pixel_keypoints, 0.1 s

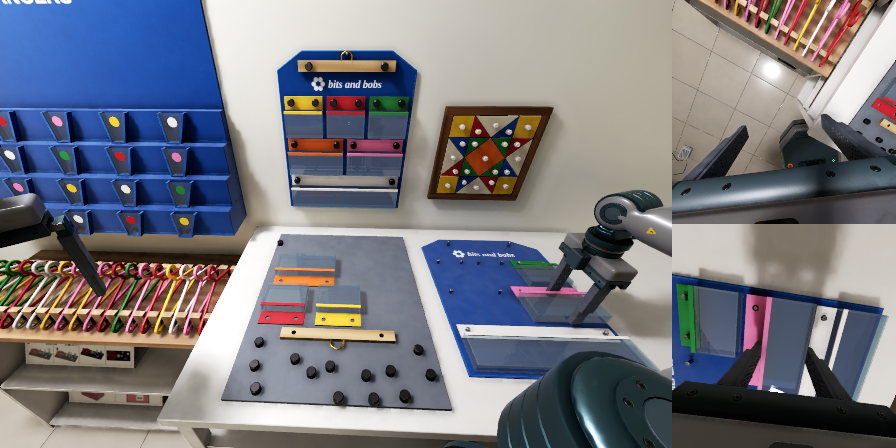R 543 192 643, 0 84 54, -3 54 -84, 72. L -448 125 410, 0 84 54, 82 -31 48, 128. Base. Head -35 33. Camera 1347, 0 -84 -55

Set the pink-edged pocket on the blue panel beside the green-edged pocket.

R748566509711601503736644513 L153527500267590500141658500 B500500500 E501500
